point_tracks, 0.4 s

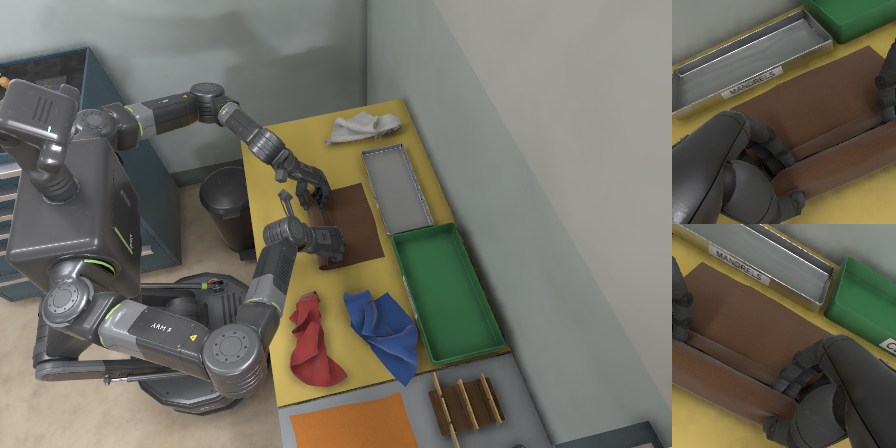R -31 57 1148, -9 34 94, 97 -17 15, 25, tips 15 25 125, 21 65 125, 4 66 125, -13 60 122, -28 62 109. L -62 -54 1217, 3 76 65, -97 17 -16, 25, tips 15 -26 125, 21 -65 125, 4 -66 126, -13 -60 122, -28 -61 109. Base. Camera 1037, -6 -51 -86
0: (326.5, 229.8, 1.036)
1: (315.0, 246.1, 1.145)
2: (331.6, 243.0, 1.151)
3: (0.015, 0.025, 0.125)
4: (0.021, 0.065, 0.125)
5: (0.004, 0.066, 0.125)
6: (-0.013, 0.060, 0.122)
7: (-0.028, 0.062, 0.109)
10: (310.1, 167.6, 1.139)
11: (305.0, 205.0, 1.214)
12: (320.8, 202.3, 1.221)
13: (0.015, -0.026, 0.125)
14: (0.021, -0.065, 0.125)
15: (0.004, -0.066, 0.126)
16: (-0.013, -0.060, 0.122)
17: (-0.028, -0.061, 0.109)
base: (0.000, 0.000, 0.000)

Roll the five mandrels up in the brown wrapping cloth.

0: (339.3, 227.1, 1.040)
1: (318.1, 243.8, 1.139)
2: (333.0, 242.8, 1.153)
3: (0.015, 0.028, 0.124)
4: (0.021, 0.063, 0.125)
5: (0.004, 0.064, 0.124)
7: (-0.028, 0.060, 0.109)
10: (322.1, 165.8, 1.144)
11: (308.2, 203.0, 1.209)
12: (322.4, 202.4, 1.223)
13: (0.015, -0.029, 0.124)
14: (0.021, -0.064, 0.125)
15: (0.004, -0.064, 0.126)
16: (-0.013, -0.059, 0.122)
17: (-0.028, -0.062, 0.109)
